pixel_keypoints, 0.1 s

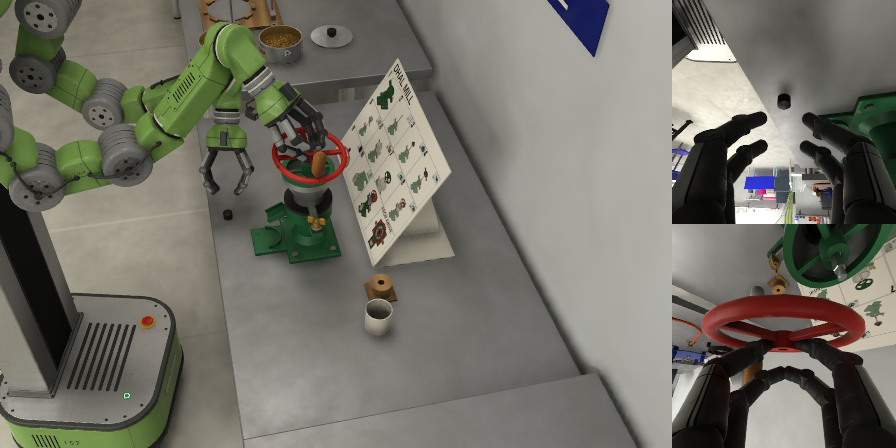R -43 -149 1502, 62 74 28, 46 -63 63, 19, tips 19 -17 146, 18 17 146, -18 5 142, -18 -5 141. L -255 -84 1787, -3 98 21, 100 4 -2, 38, tips 19 27 147, 18 -27 146, -18 -27 146, -18 27 146. Base. Camera 1290, 1 -70 -71

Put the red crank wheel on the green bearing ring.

R437298527473374528479364522t500529484i502459474m500474483r500526483 L391368500401445500379444500t500500500i500499500m500500500r500500500 B500500500
